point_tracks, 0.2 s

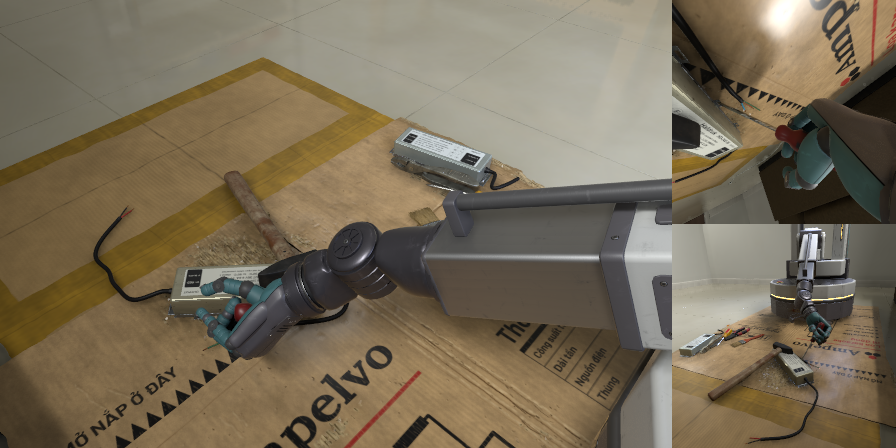R -157 112 691, -85 -19 49, -24 97 -4, 0, tips -8 22 118, 19 30 89, 6 27 80, -9 27 69, -23 48 105. Camera 655, 0 -73 -68
0: (288.6, 336.9, 0.632)
1: (215.7, 302.1, 0.691)
2: (211.8, 317.2, 0.690)
3: (-0.008, 0.022, 0.118)
4: (0.019, 0.030, 0.089)
5: (0.006, 0.027, 0.080)
6: (-0.009, 0.027, 0.069)
7: (-0.023, 0.048, 0.105)

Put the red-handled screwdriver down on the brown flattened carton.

0: (289.0, 337.2, 0.632)
1: (216.4, 302.6, 0.692)
2: (212.5, 317.6, 0.691)
5: (0.006, 0.027, 0.073)
6: (-0.009, 0.027, 0.061)
